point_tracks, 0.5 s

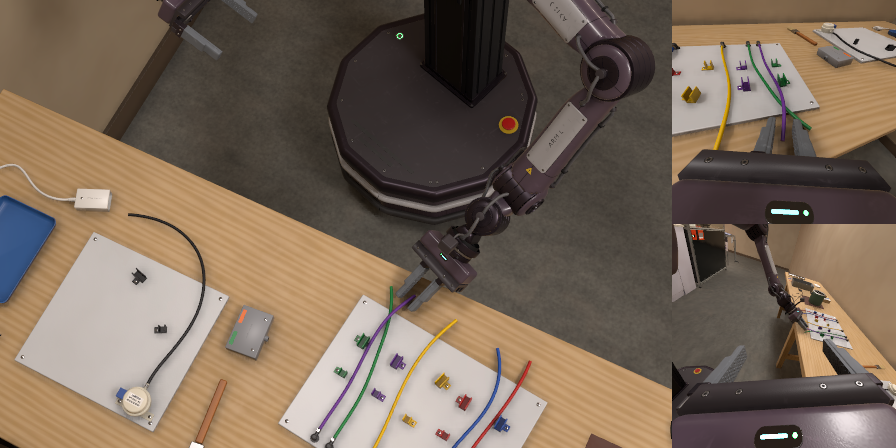R -182 -334 1961, 80 60 3, -46 64 -61, 110. L 132 134 2019, -64 71 30, -62 -71 35, 24. Base. Camera 2743, -8 -38 -92
0: (176.3, -9.7, 1.957)
1: (250.1, 12.5, 2.001)
2: (211.6, 52.7, 1.922)
10: (452.8, 250.7, 1.983)
11: (400.3, 288.5, 2.026)
12: (415.8, 306.2, 2.011)
base: (0.000, 0.000, 0.000)

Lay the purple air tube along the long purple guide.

0: (176.4, -9.7, 1.957)
1: (250.2, 12.5, 2.001)
2: (211.6, 52.7, 1.922)
10: (453.1, 250.7, 1.983)
11: (404.8, 293.2, 2.022)
12: (411.9, 301.3, 2.015)
